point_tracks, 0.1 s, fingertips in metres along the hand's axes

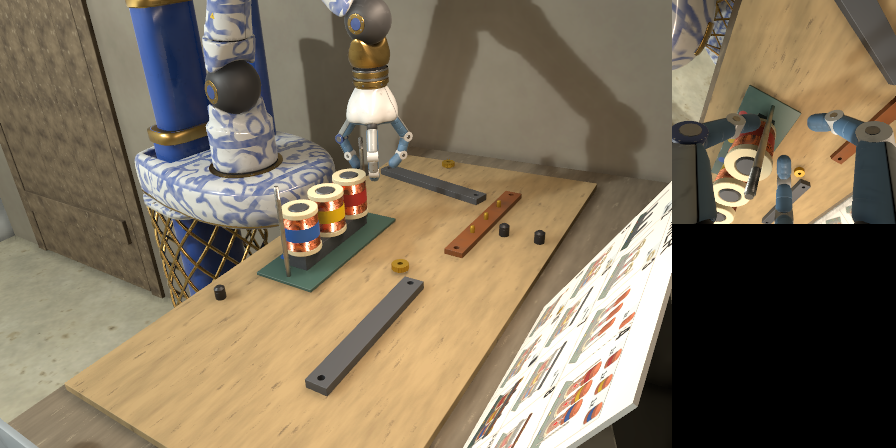R 69 -99 1017, 8 89 46, 82 21 -53, 59, tips 0 -37 140, 32 19 139, -32 19 139. Base. Camera 498, -9 -88 -46
0: (370.8, 101.1, 0.962)
1: (355.4, 164.1, 1.038)
2: (393.2, 170.9, 0.996)
3 thumb: (0.000, -0.037, 0.140)
4 index: (0.032, 0.019, 0.139)
5 middle: (-0.032, 0.019, 0.139)
base: (0.000, 0.000, 0.000)

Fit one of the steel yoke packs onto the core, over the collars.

0: (370.5, 106.9, 0.968)
1: (355.6, 169.3, 1.043)
2: (393.1, 176.0, 1.001)
